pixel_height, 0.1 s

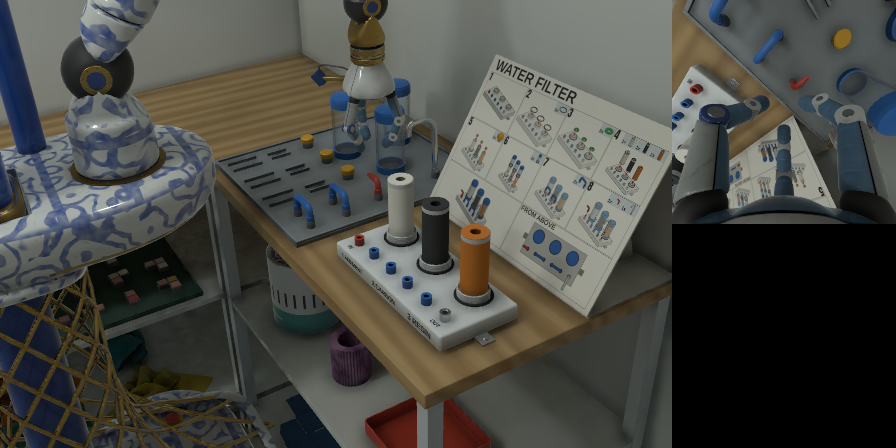R 26 637 1336, 0 100 0, 69 0 72, 38, tips 0 -27 147, 24 14 146, -23 13 147. Base. Camera 782, -3 52 85, 100 6 0

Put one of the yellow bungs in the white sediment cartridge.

R358135128500503500501t500500500i501500500m499500500
